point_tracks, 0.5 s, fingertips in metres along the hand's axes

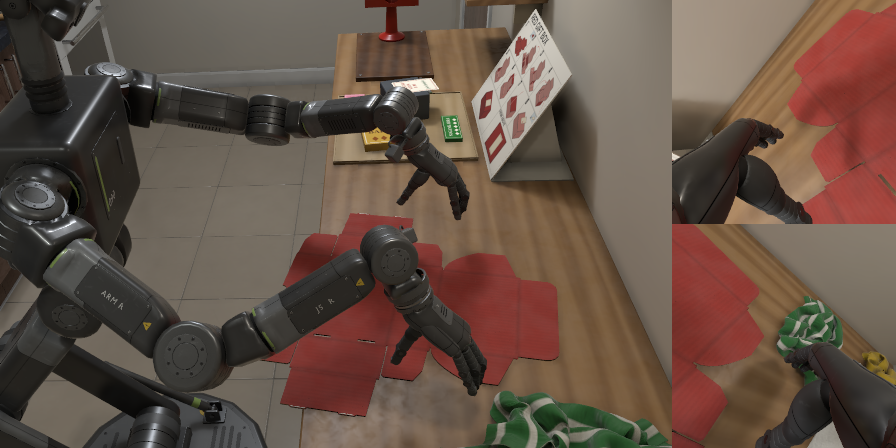R 152 222 1062, -13 84 52, 97 22 -11, 96, tips 16 -12 122, 21 106 124, 4 107 125, -12 107 122, -28 103 103. L 191 -35 1405, -10 74 66, -97 -23 11, 96, tips 15 12 123, 21 -106 124, 4 -106 125, -13 -107 122, -28 -104 102. Base. Camera 1746, -5 -81 -58
0: (450.7, 306.3, 0.999)
1: (396.6, 357.8, 1.069)
2: (470.8, 376.2, 1.056)
3 thumb: (0.016, -0.012, 0.122)
4 index: (0.021, 0.106, 0.124)
5 middle: (0.004, 0.107, 0.125)
6 ring: (-0.012, 0.107, 0.122)
7 little: (-0.028, 0.103, 0.103)
10: (440.6, 158.1, 1.325)
11: (401.1, 199.4, 1.411)
12: (457.1, 212.1, 1.398)
13 thumb: (0.015, 0.012, 0.123)
14 index: (0.021, -0.106, 0.124)
15 middle: (0.004, -0.106, 0.125)
16 ring: (-0.013, -0.107, 0.122)
17 little: (-0.028, -0.104, 0.102)
base: (0.000, 0.000, 0.000)

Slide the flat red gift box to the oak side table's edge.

0: (449.7, 305.4, 1.000)
1: (395.8, 357.0, 1.069)
2: (470.0, 375.3, 1.056)
3 thumb: (0.016, -0.013, 0.122)
7 little: (-0.028, 0.104, 0.103)
10: (439.5, 157.6, 1.326)
11: (400.2, 199.0, 1.412)
12: (456.2, 211.6, 1.398)
13 thumb: (0.015, 0.012, 0.124)
base: (-0.068, 0.026, 0.001)
